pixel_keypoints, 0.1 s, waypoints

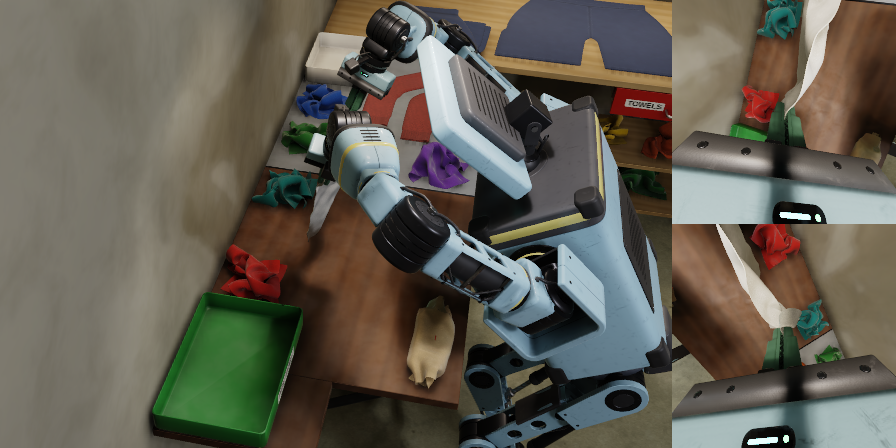R 29 -245 1838, -38 75 54, -84 -52 13, 2. L -23 -96 1738, -23 38 90, 94 33 11, 2. Base. Camera 1387, 3 -75 -67

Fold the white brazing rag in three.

R535268503516338505510333503 L510374494495426488488422489 B500500500
